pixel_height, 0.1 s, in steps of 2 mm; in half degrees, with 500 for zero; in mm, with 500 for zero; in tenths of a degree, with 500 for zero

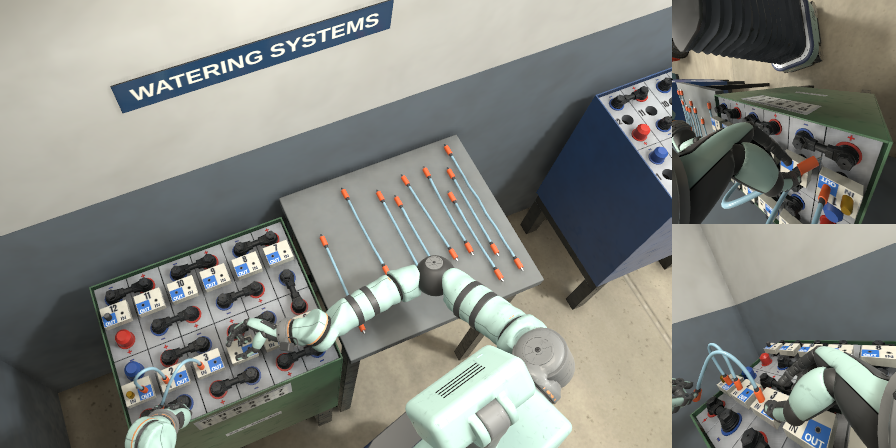R -196 1431 391, -70 46 -55, -61 1 79, 14, tips 13 21 104, 12 58 105, 6 36 62. L -339 1435 264, -58 67 46, -81 -55 -22, 4, tips 13 -27 104, 13 -51 105, 5 -37 63. Base. Camera 2394, 2 90 44, 100 -2 0

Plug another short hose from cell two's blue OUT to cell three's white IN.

R234349482500499500499t500500500i501501500m500500499 L161405477500501500501t500500501i500499500m500500500 B500500500
